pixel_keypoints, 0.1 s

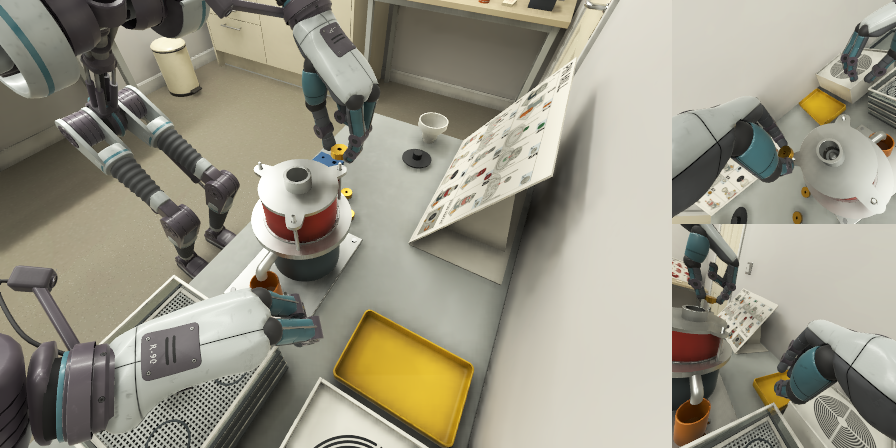R -64 124 364, 36 30 88, 89 -39 -23, 15, tips 21 40 153, 30 76 154, 6 75 154. L 5 -122 481, 0 63 78, -77 -50 40, 9, tips 21 -38 153, 23 -79 155, 9 -55 79. Base. Camera 540, 1 -63 -77

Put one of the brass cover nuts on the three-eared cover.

R372653500430663501459647498t500500500i500500500m500500500 L502270515497382508506389515t501492498i501508498m500500500 B500500500
